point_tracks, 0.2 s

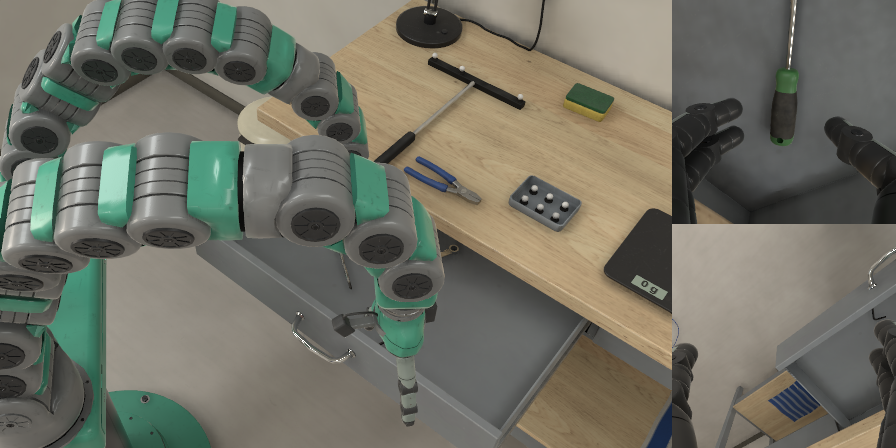R 76 191 992, -2 66 75, -24 -73 64, 126, tips 0 -75 146, 12 74 147, -12 74 147. L 8 -16 1522, -5 57 82, -97 18 -19, 61, tips 0 39 145, 12 -38 147, -12 -38 147. Camera 1236, 2 -66 -75
0: (398.4, 314.3, 0.901)
1: (407.3, 412.9, 0.945)
2: (376.5, 320.2, 1.038)
3: (0.000, -0.075, 0.146)
4: (0.012, 0.074, 0.147)
5: (-0.012, 0.074, 0.147)
10: (342.7, 179.5, 1.423)
11: (320.2, 218.5, 1.515)
12: (357.7, 211.7, 1.530)
13: (0.000, 0.039, 0.145)
14: (0.012, -0.038, 0.147)
15: (-0.012, -0.038, 0.147)

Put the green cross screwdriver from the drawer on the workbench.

0: (398.5, 314.3, 0.901)
1: (407.3, 412.9, 0.945)
2: (376.5, 320.1, 1.038)
10: (342.2, 182.8, 1.433)
11: (320.1, 221.3, 1.524)
12: (357.5, 214.4, 1.539)
13: (0.000, 0.040, 0.145)
14: (0.012, -0.039, 0.147)
15: (-0.012, -0.039, 0.147)
